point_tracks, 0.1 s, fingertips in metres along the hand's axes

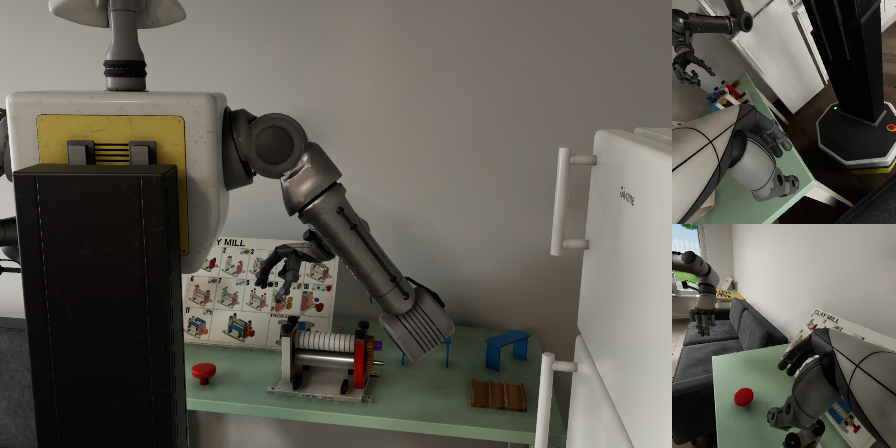R -149 147 1524, -51 86 5, -56 -37 74, 55, tips 13 15 134, 26 86 136, 7 87 135, -11 43 71. L -619 249 1523, -1 98 21, -95 -7 31, 36, tips 14 -25 134, 26 -77 136, 6 -77 135, -11 -43 71. Base. Camera 707, 1 -98 -21
0: (296.1, 242.2, 1.518)
1: (277.5, 295.2, 1.496)
2: (261.4, 280.4, 1.552)
3 thumb: (0.013, 0.015, 0.134)
4 index: (0.026, 0.086, 0.136)
5 middle: (0.007, 0.087, 0.135)
6 ring: (-0.011, 0.043, 0.071)
10: (57.7, 282.1, 1.498)
11: (51.8, 331.5, 1.532)
12: (72.0, 334.5, 1.515)
13 thumb: (0.014, -0.025, 0.134)
14 index: (0.026, -0.077, 0.136)
15 middle: (0.006, -0.077, 0.135)
16 ring: (-0.011, -0.043, 0.071)
base: (0.000, 0.000, 0.000)

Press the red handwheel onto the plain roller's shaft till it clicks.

0: (276.2, 244.7, 1.517)
1: (265.1, 299.8, 1.503)
2: (246.4, 285.7, 1.555)
3 thumb: (0.012, 0.015, 0.134)
10: (57.7, 282.2, 1.498)
11: (51.7, 331.5, 1.532)
12: (72.0, 334.5, 1.515)
13 thumb: (0.015, -0.025, 0.134)
16 ring: (-0.011, -0.044, 0.070)
